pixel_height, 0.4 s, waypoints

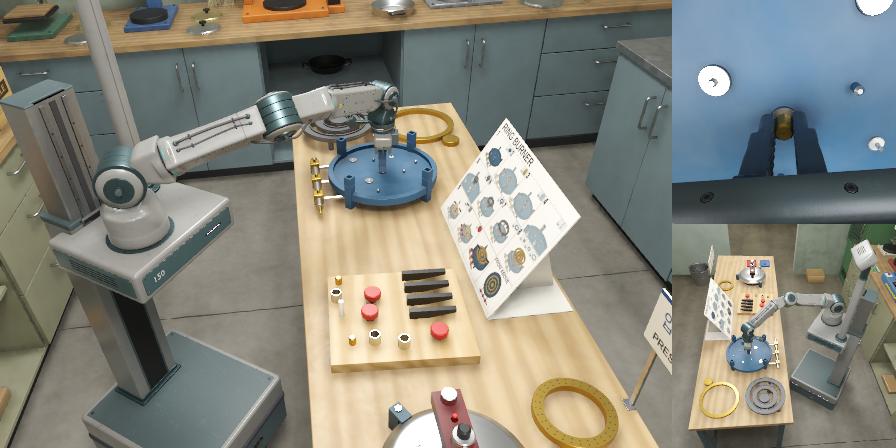R 94 864 1410, 0 100 0, 3 0 100, 14. Base. Camera 922, -3 60 80, 100 5 0

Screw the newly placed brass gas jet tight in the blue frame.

R381165058500598500486 B500500500
